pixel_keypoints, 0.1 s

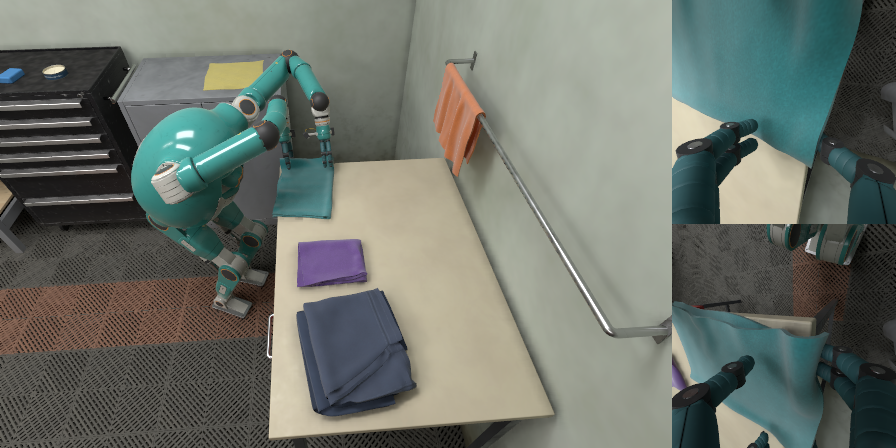R -192 -247 1550, 14 93 34, -7 -34 94, 65, tips 0 -41 146, 12 41 147, -12 40 147. L -36 -258 1554, 11 92 38, -7 -37 93, 58, tips 0 38 146, 12 -36 147, -12 -37 146. Base. Camera 1802, 0 -67 -74

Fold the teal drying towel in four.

R447364500452410504453405496t500505500i500495500m500495500 L487360500490402496491407504t500495500i500505500m500505500 B500500500
